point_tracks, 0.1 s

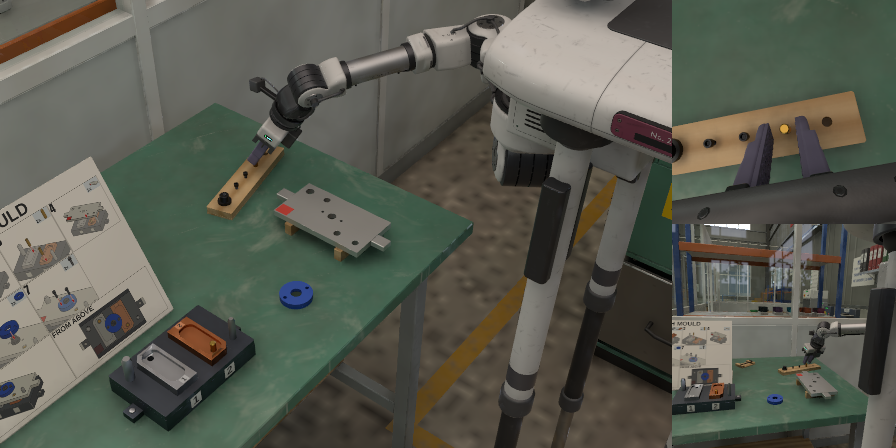R -161 -144 1855, -48 52 70, 37 -60 70, 24. Base. Camera 1935, 0 -76 -64
0: (282.5, 117.7, 1.770)
1: (251.9, 158.8, 1.839)
2: (261.2, 147.1, 1.870)
base: (0.000, 0.000, 0.000)

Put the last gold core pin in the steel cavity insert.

0: (281.6, 118.8, 1.773)
1: (251.1, 159.7, 1.842)
2: (260.3, 148.1, 1.873)
